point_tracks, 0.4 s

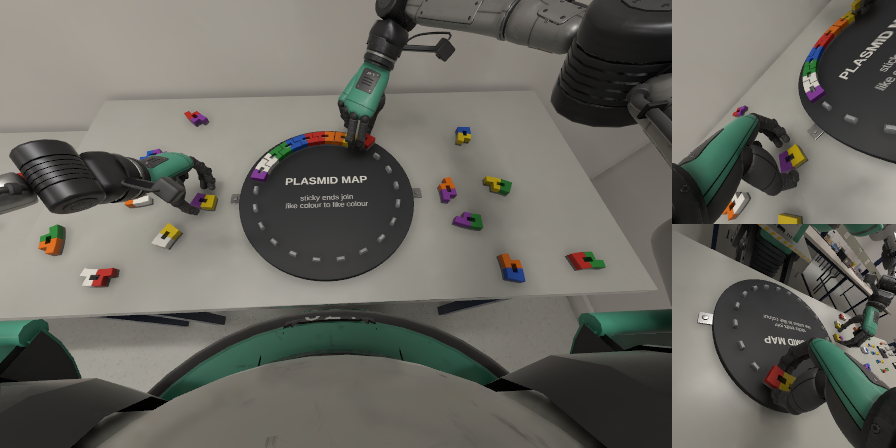R 60 -194 540, -1 43 90, -53 76 -37, 25, tips 15 27 124, 23 66 125, 7 67 125, -10 42 56, -22 42 51. L -275 -55 487, -1 44 90, -16 88 -44, 45, tips 15 -17 124, 24 -78 125, 6 -77 125, -10 -40 66, -21 -40 59. Base. Head -2 58. Camera 444, 0 -44 -90
0: (369.6, 86.1, 0.431)
1: (366.7, 130.5, 0.548)
2: (356.9, 143.0, 0.531)
3: (0.015, 0.027, 0.124)
4: (0.023, 0.066, 0.125)
5: (0.007, 0.067, 0.125)
6: (-0.010, 0.042, 0.056)
7: (-0.022, 0.042, 0.051)
10: (161.4, 154.4, 0.379)
11: (192.4, 209.6, 0.473)
12: (205.6, 182.8, 0.501)
13: (0.015, -0.017, 0.124)
14: (0.024, -0.078, 0.125)
15: (0.006, -0.077, 0.125)
16: (-0.010, -0.040, 0.066)
17: (-0.021, -0.040, 0.059)
base: (0.000, 0.000, 0.000)
head: (-0.043, 1.017)

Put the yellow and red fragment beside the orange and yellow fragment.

0: (368.9, 91.0, 0.440)
1: (364.6, 135.7, 0.554)
2: (358.2, 143.9, 0.543)
3: (0.017, 0.049, 0.117)
4: (0.022, 0.054, 0.121)
5: (0.006, 0.056, 0.121)
10: (165.4, 158.5, 0.388)
11: (195.5, 211.0, 0.483)
12: (207.6, 186.1, 0.509)
13: (0.015, -0.019, 0.124)
14: (0.024, -0.075, 0.125)
15: (0.006, -0.074, 0.125)
16: (-0.010, -0.040, 0.067)
